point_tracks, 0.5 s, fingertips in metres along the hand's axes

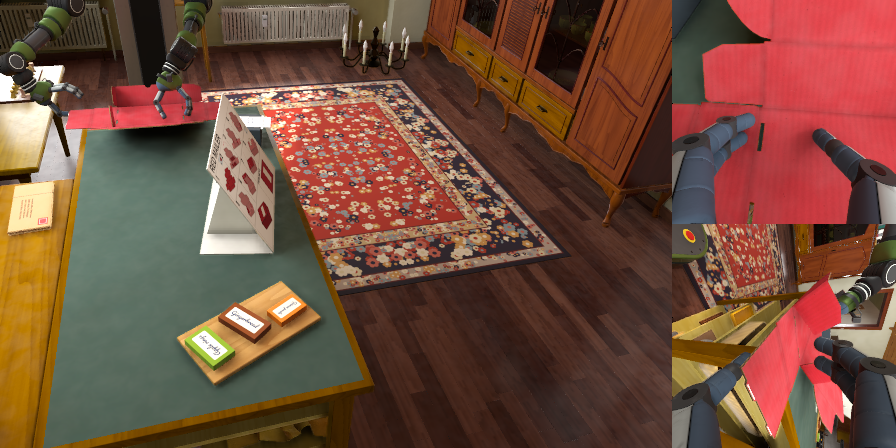R -952 -438 1957, 90 28 33, 43 -74 -53, 66, tips 0 -42 145, 12 41 147, -12 41 147. L -594 -408 1969, 17 98 8, -96 18 -20, 67, tips 0 40 145, 12 -39 147, -12 -48 146. Base. Camera 942, 6 -79 -61
0: (39.8, 91.6, 1.917)
1: (73.3, 113.4, 1.980)
2: (77.3, 93.5, 1.935)
3 thumb: (0.000, -0.042, 0.145)
4 index: (0.012, 0.041, 0.147)
5 middle: (-0.012, 0.041, 0.147)
10: (167.9, 79.8, 1.960)
11: (162.0, 114.1, 1.960)
12: (186.1, 110.9, 1.978)
13 thumb: (0.000, 0.040, 0.145)
14 index: (0.012, -0.039, 0.147)
15 middle: (-0.012, -0.048, 0.146)
base: (0.000, 0.000, 0.000)

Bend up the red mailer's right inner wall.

0: (43.7, 63.5, 1.856)
1: (78.2, 86.9, 1.918)
2: (82.4, 65.6, 1.873)
3 thumb: (0.000, -0.042, 0.146)
4 index: (0.012, 0.041, 0.146)
5 middle: (-0.012, 0.041, 0.146)
10: (168.6, 83.3, 1.971)
11: (163.7, 117.5, 1.975)
12: (186.5, 114.1, 1.991)
13 thumb: (0.000, 0.040, 0.146)
15 middle: (-0.012, -0.041, 0.147)
